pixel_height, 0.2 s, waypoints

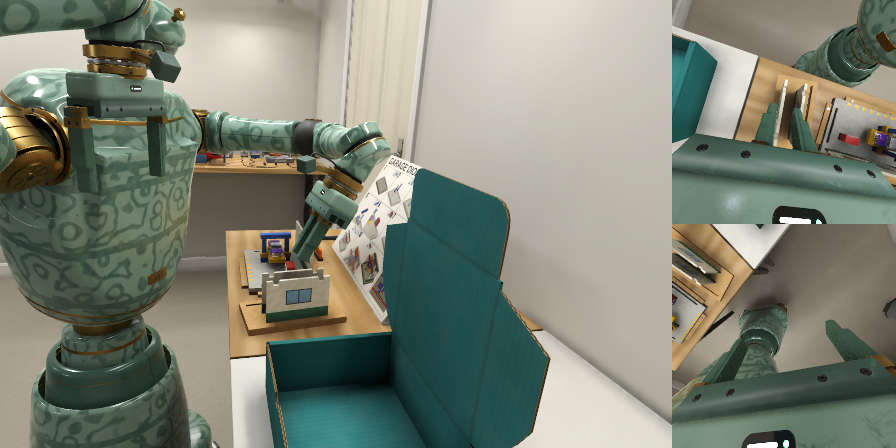R -263 115 543, 0 100 0, -28 0 -96, 110. L -42 265 701, -46 87 -17, -34 1 94, 21. Base. Camera 410, 2 29 96, 100 -6 0

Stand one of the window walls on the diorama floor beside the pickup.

R125173296 L301253140500497501500 B500500500
